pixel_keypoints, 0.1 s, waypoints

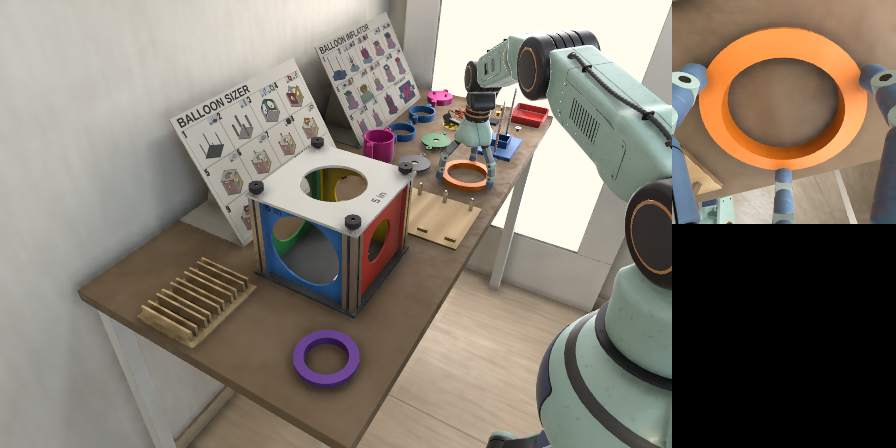R 340 -137 1287, 1 80 60, 99 -8 9, 127, tips 0 -72 148, 62 35 148, -62 35 148. Base. Camera 690, 0 -80 -60

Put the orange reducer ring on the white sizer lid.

R637337477604405479654401478t500509501i487493502m513493503 B500500500
